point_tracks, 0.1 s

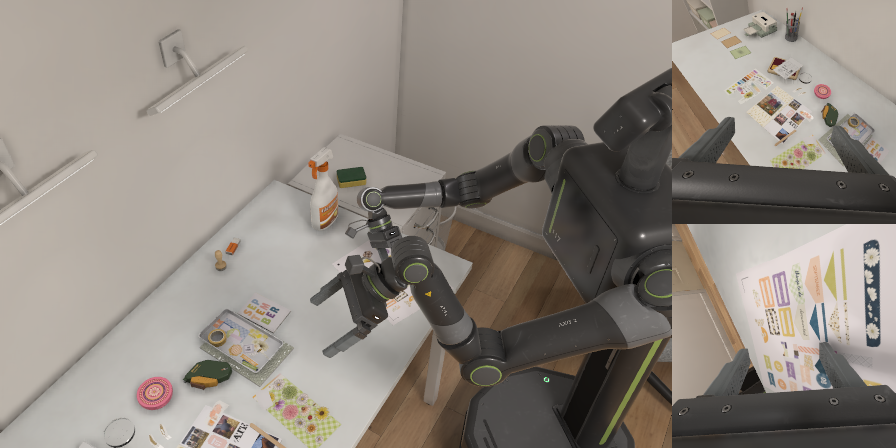R 167 126 1777, 35 93 10, -36 3 93, 79. L -22 184 1174, -74 58 34, -21 -68 70, 110. Camera 1436, -2 -72 -70
0: (380.5, 228.3, 1.765)
1: (403.3, 269.2, 1.731)
2: (387.4, 268.0, 1.823)
10: (372.7, 287.3, 1.133)
11: (316.5, 296.4, 1.220)
12: (330.6, 352.4, 1.129)

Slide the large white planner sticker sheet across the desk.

0: (387.4, 225.1, 1.776)
1: (405.1, 267.7, 1.737)
2: (392.3, 265.4, 1.833)
10: (372.6, 287.0, 1.134)
11: (316.5, 296.1, 1.221)
12: (330.5, 352.0, 1.129)
